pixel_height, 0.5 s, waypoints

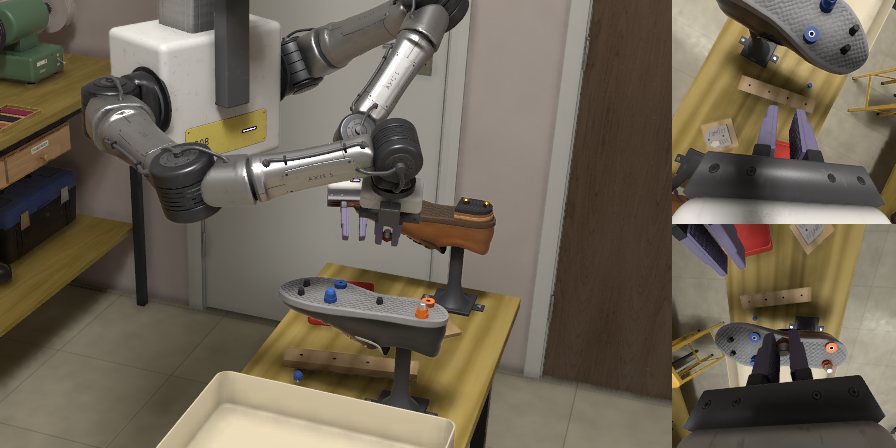R 107 705 1516, -1 94 33, 99 5 -10, 15. L 57 765 1642, 1 80 -60, -100 1 -1, 18. Base. Camera 1004, 1 42 91, 100 -3 0

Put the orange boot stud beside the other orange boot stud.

R422267261472443487486 L349212261533500501500 B500500500
